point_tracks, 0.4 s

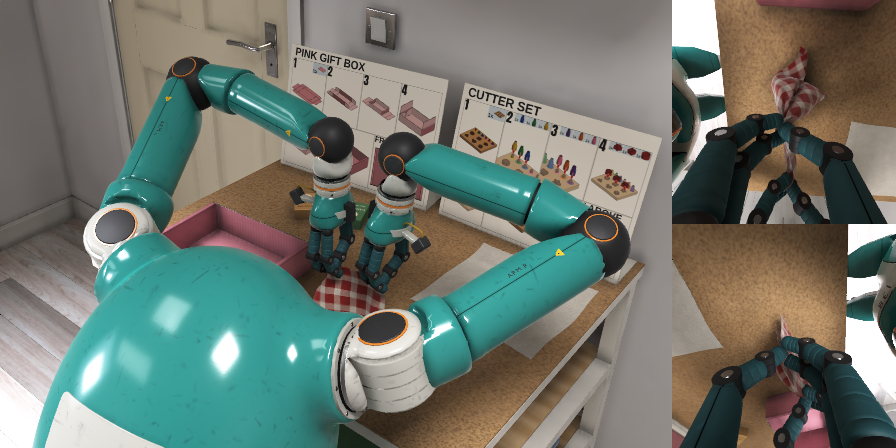R 75 93 1262, -10 83 55, -76 29 -58, 0, tips 0 -6 144, 12 5 146, -12 6 146. L -3 72 1303, 2 86 50, 61 -41 68, 0, tips 0 2 143, 12 -9 143, -12 -3 147. Base. Camera 897, 0 -85 -53
0: (390.5, 219.0, 1.196)
1: (384.7, 277.3, 1.267)
2: (375.9, 281.3, 1.256)
3: (0.000, -0.006, 0.144)
4: (0.012, 0.005, 0.146)
5: (-0.012, 0.006, 0.146)
10: (331.7, 203.5, 1.243)
11: (336.9, 262.4, 1.310)
12: (329.8, 267.7, 1.296)
13: (0.000, 0.002, 0.143)
14: (0.012, -0.009, 0.143)
15: (-0.012, -0.003, 0.147)
base: (0.000, 0.000, 0.000)

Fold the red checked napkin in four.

0: (400.6, 236.0, 1.239)
1: (394.4, 291.5, 1.311)
2: (386.1, 295.5, 1.299)
3: (0.000, 0.015, 0.132)
4: (0.012, -0.012, 0.136)
5: (-0.012, -0.013, 0.137)
10: (342.2, 220.4, 1.286)
11: (346.7, 276.5, 1.354)
12: (340.1, 281.8, 1.340)
13: (0.000, -0.017, 0.131)
14: (0.012, 0.000, 0.139)
15: (-0.012, 0.019, 0.134)
